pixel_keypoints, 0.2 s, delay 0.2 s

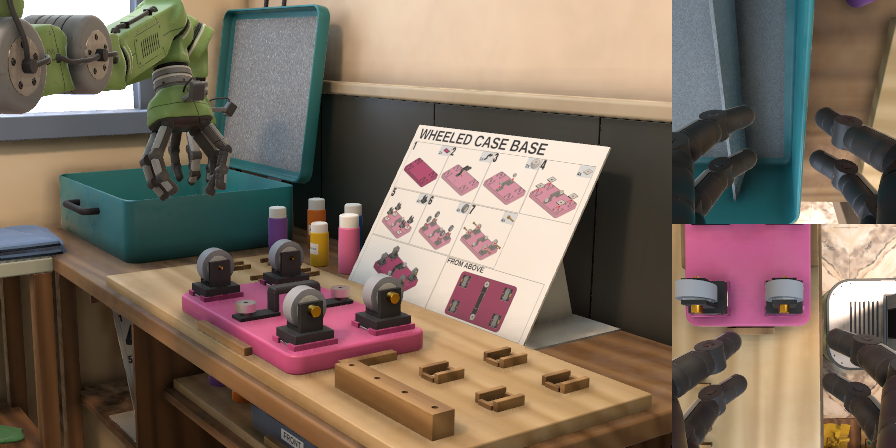R -215 -57 1413, 19 97 -12, -84 10 -54, 60, tips 18 -38 147, 18 38 147, -18 37 146, -18 -38 146. L -270 -93 1811, 0 98 19, 53 16 -83, 43, tips 18 30 146, 18 -29 146, -18 -29 146, -18 29 146. Base. Camera 404, 0 -98 -19

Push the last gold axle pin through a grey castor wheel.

done
